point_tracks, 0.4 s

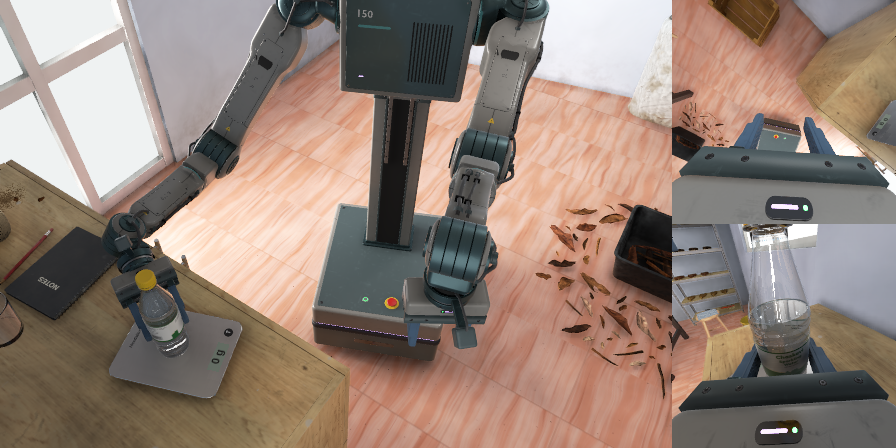R -311 185 1007, 51 78 -36, -85 39 -35, 59. L 149 170 829, 0 67 74, -100 -1 1, 58. Camera 982, 0 -67 -74
0: (139.8, 270.6, 1.050)
1: (185.3, 314.2, 1.021)
2: (143.6, 334.0, 0.993)
10: (446.1, 289.7, 0.740)
11: (408.4, 335.6, 0.830)
12: (460.1, 336.5, 0.828)

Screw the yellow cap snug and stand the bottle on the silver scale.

0: (137.3, 274.3, 1.066)
1: (180.1, 318.7, 1.034)
2: (139.8, 337.0, 1.009)
10: (446.9, 289.7, 0.740)
11: (409.0, 335.6, 0.829)
12: (460.7, 336.5, 0.829)
